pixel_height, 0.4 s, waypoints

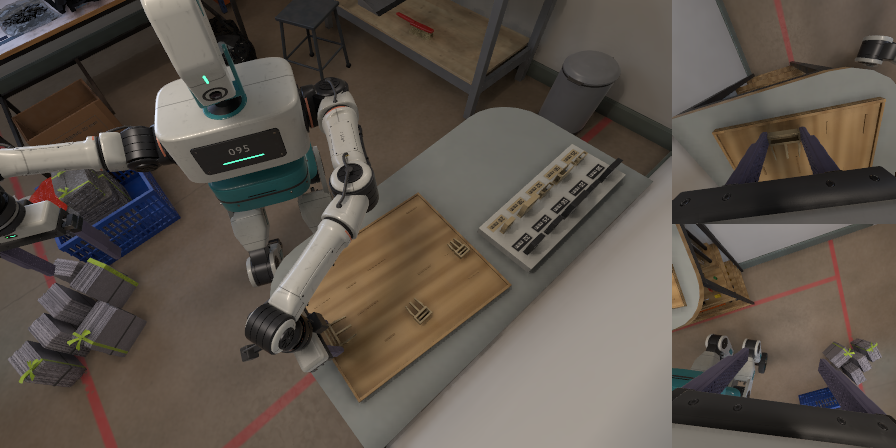R -589 602 289, 0 100 0, -97 0 -23, 128. L -101 790 163, 24 96 14, -51 0 86, 57. Base. Camera 833, -9 87 49, 99 11 0

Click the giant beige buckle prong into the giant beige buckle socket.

R081259232 L378297076478463526490 B500500500
